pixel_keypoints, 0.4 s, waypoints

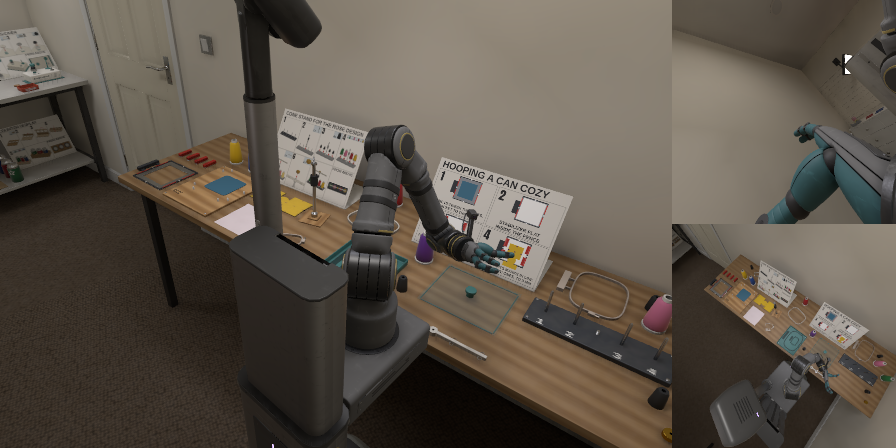R 365 80 976, 83 26 -50, -54 10 -84, 81, tips 12 -31 89, 18 110 90, 3 111 91. Base. Camera 1706, 2 -84 -55

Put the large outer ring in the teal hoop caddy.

R617531500t500500500i500500500m500500500 B539402527
